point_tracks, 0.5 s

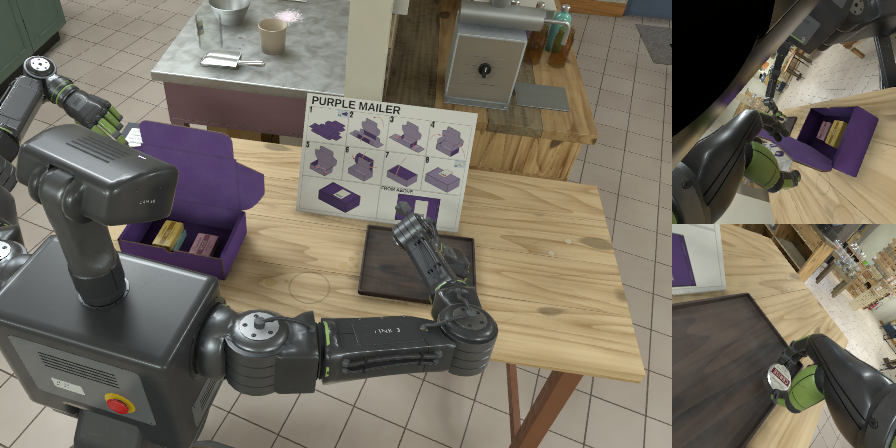R 239 133 1322, -4 72 69, 97 -14 21, 37, tips 13 20 125, 23 73 125, 7 71 130, -10 42 56, -22 42 51. L -505 -180 1345, 51 62 60, -63 -20 75, 55, tips 15 -12 124, 24 -82 125, 7 -82 125, -10 -40 67, -21 -39 59. Base. Camera 1051, 5 -71 -70
0: (450.8, 245.1, 1.238)
1: (429.4, 284.0, 1.316)
2: (452.9, 279.9, 1.328)
3: (0.013, 0.020, 0.125)
4: (0.023, 0.073, 0.125)
5: (0.007, 0.071, 0.130)
6: (-0.010, 0.042, 0.056)
7: (-0.022, 0.042, 0.051)
10: (74.4, 105.9, 1.274)
11: (109.5, 142.8, 1.373)
12: (120.9, 146.1, 1.317)
13: (0.015, -0.012, 0.124)
14: (0.024, -0.082, 0.125)
15: (0.007, -0.082, 0.125)
16: (-0.010, -0.040, 0.067)
17: (-0.021, -0.039, 0.059)
base: (0.000, 0.000, 0.000)

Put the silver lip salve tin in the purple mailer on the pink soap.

0: (450.5, 239.5, 1.227)
1: (432.2, 278.5, 1.306)
2: (449.4, 275.4, 1.315)
3: (0.018, 0.065, 0.107)
4: (0.023, 0.068, 0.124)
5: (0.003, 0.028, 0.106)
6: (-0.010, 0.043, 0.056)
7: (-0.021, 0.041, 0.051)
10: (74.1, 106.0, 1.273)
11: (109.2, 142.8, 1.373)
12: (120.6, 146.2, 1.317)
14: (0.024, -0.081, 0.125)
15: (0.007, -0.082, 0.126)
